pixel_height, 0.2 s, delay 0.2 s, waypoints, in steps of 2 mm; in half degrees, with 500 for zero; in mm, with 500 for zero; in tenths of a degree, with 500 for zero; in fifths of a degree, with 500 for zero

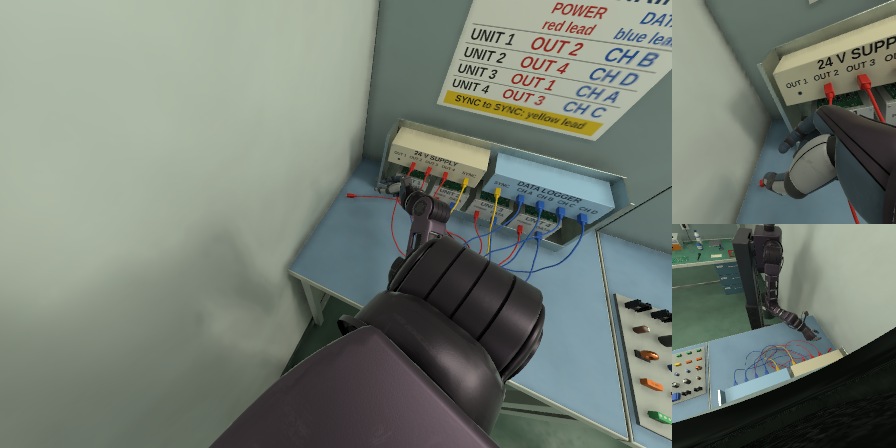R 133 498 487, -74 48 46, 56 8 82, 15, tips 13 20 104, 13 59 105, 6 36 63, -8 34 56, -18 33 50. Base. Head -45 55. Camera 1525, 0 82 57, 100 0 0

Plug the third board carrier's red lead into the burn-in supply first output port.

R371187489497472481500t500499500i500501500m500500500r500500499l500500500 B500500500 E500500
